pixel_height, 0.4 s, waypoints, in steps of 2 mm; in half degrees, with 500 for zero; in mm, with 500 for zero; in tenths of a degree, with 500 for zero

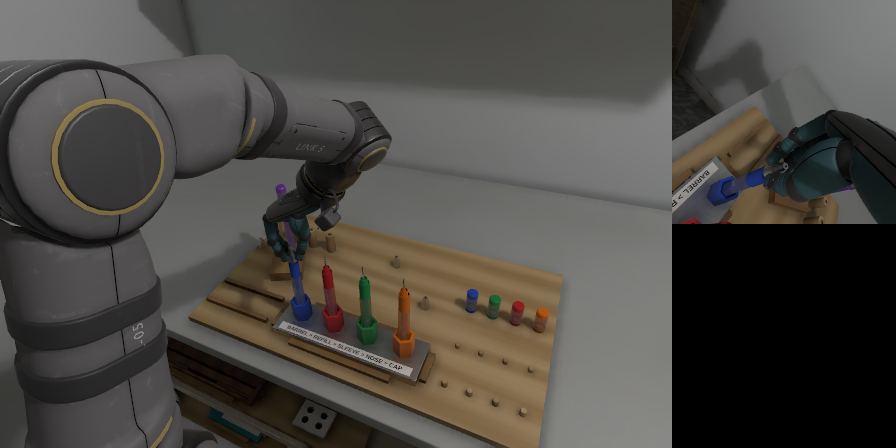R -99 397 478, 0 100 0, -93 0 38, 5, tips 12 31 105, 21 49 106, 5 47 105. Base. Camera 1354, -5 59 81, 100 9 0

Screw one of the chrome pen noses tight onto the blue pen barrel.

R292253478500606501495t503511496i498493498m500496498 B500500500
